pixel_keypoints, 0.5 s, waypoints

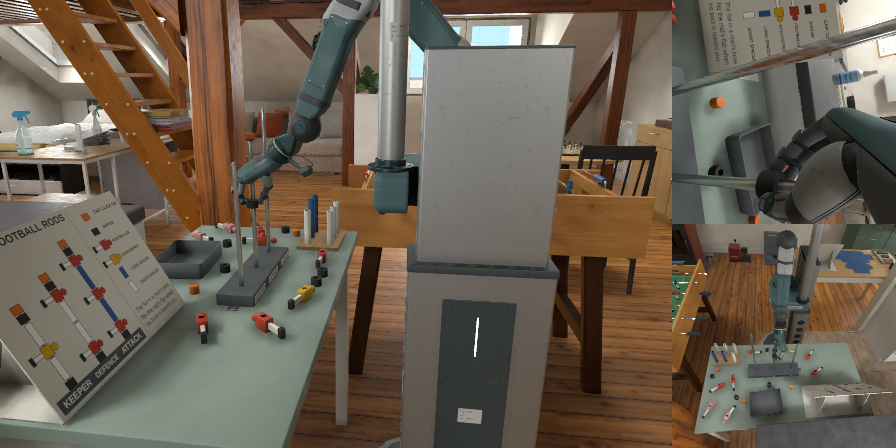R -207 -59 1237, -16 70 70, -95 9 -30, 20, tips 14 27 124, 21 62 125, 4 63 125. Base. Camera 504, 0 -96 -28

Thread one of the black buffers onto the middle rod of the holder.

R420485530423534526413535529t502511498i500494498m500495498 B500500500
